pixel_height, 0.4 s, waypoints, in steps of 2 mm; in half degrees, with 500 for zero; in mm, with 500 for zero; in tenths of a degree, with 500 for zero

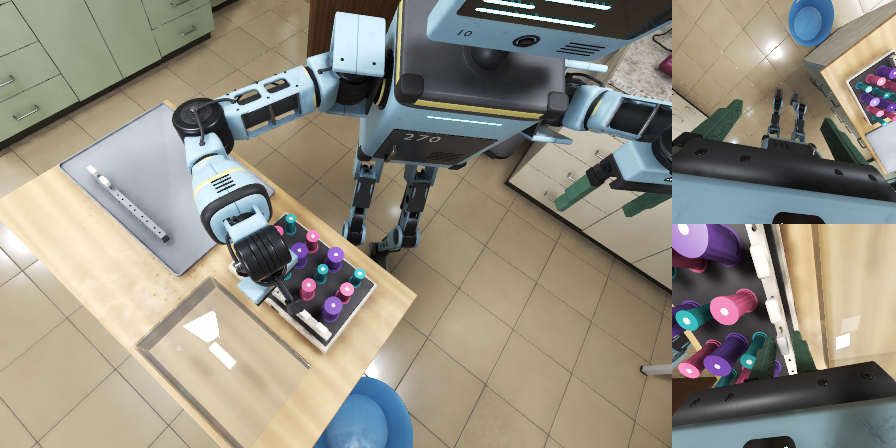R -39 717 218, 4 100 4, -63 6 -78, 24. L 475 408 277, 0 100 0, -100 0 1, 110. Base. Camera 1692, 12 88 46, 99 -13 0

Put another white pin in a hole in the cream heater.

R268278505 L597204642 B500500500
